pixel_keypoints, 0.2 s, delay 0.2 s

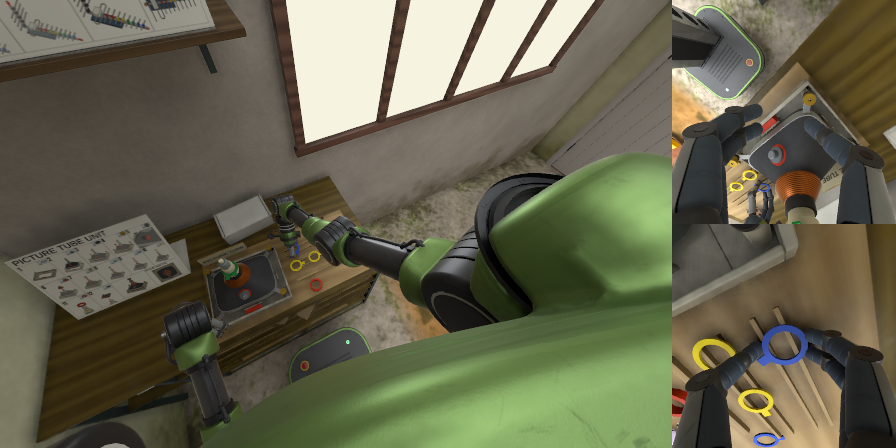R -188 106 992, 0 52 85, -13 -85 52, 45, tips 0 -32 146, 12 30 147, -12 31 147. L -381 306 687, 0 52 85, -92 -34 21, 46, tips 0 31 145, 12 -31 147, -12 -31 146. Base. Camera 1730, 0 -52 -85

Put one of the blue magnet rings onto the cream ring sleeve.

R452514496457541501457526492t500513497i500491498m500491498 L354637500366639501385655499t500500500i500500500m500499500 B500500500
